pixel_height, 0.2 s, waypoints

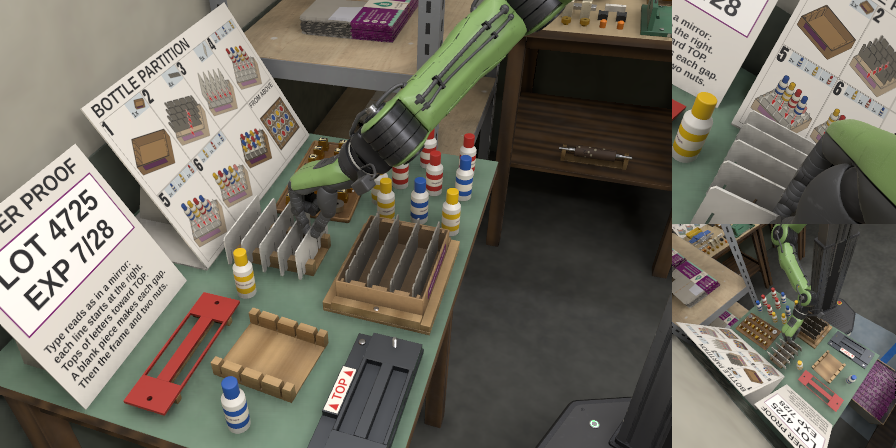R -69 627 782, -12 99 -1, -88 -11 46, 0, tips 15 41 124, 16 54 125, 6 44 72, -10 40 64. Base. Camera 688, -3 62 78, 100 5 0

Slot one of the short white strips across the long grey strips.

R311228061500500500500t501511496i501489496m500500497r500500497 B500500500
